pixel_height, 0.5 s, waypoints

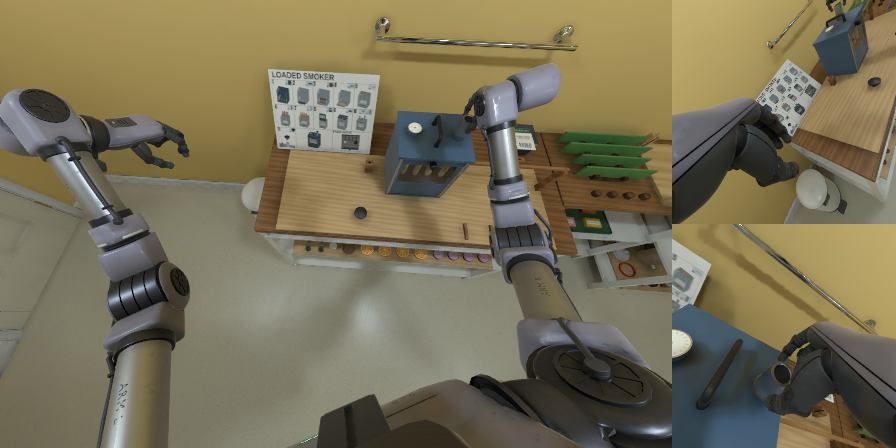R 396 510 528, -1 100 5, 23 -4 97, 32, tips 15 14 124, 23 79 126, 5 43 74, -11 40 66, -27 38 59. L -400 460 356, 5 100 8, -62 10 -78, 28, tips 15 -25 125, 22 -69 126, 5 -68 125, -11 -41 66, -27 -38 59. Base. Camera 838, 0 93 36, 100 0 0

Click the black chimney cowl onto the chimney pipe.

R476109367500500502501t500500500i500500500m500500501r500500499l500500499 L175157377498500500499t500500500i500499499m500500500r500500499l500500500 B500500500
